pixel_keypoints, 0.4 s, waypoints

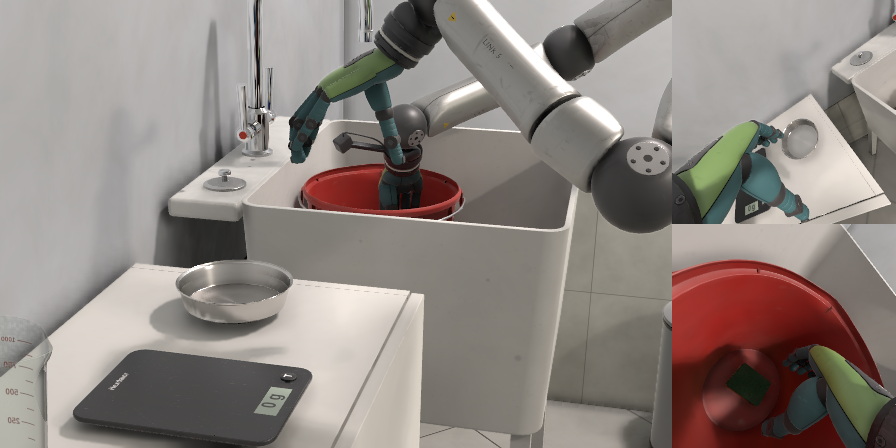R 97 19 1960, 2 99 14, -3 -14 99, 84, tips 15 -3 124, 21 97 125, 4 96 125, -12 97 122, -27 94 108. L 16 -87 1363, 0 95 33, 99 6 -16, 96, tips 15 12 123, 21 -106 124, 4 -106 125, -13 -107 122, -28 -104 102. Camera 828, 1 -95 -33

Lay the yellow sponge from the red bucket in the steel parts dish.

R550523528551629529551613525t500501500i500500500m500500500r500500500l499503498 L513246500
